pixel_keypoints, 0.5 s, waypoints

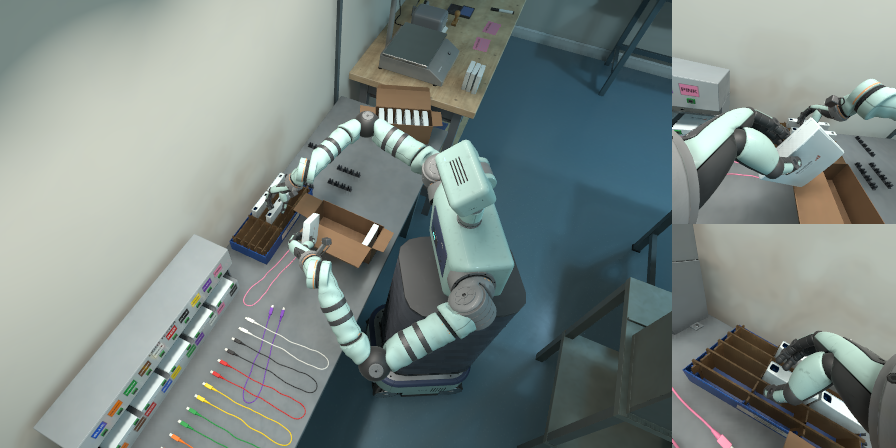R -208 -54 1505, -13 83 55, -89 -34 31, 33, tips 12 17 105, 20 62 105, 5 62 105. L -92 41 1305, 26 -36 90, 96 19 -20, 18, tips 13 -23 104, 20 -54 105, 5 -54 105. Base. Camera 1348, 3 -58 -81

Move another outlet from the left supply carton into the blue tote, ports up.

R449432495451486466435480470t500500500i500500500m500501500 L435587504451542487444541485t501486496i499508497m500507497
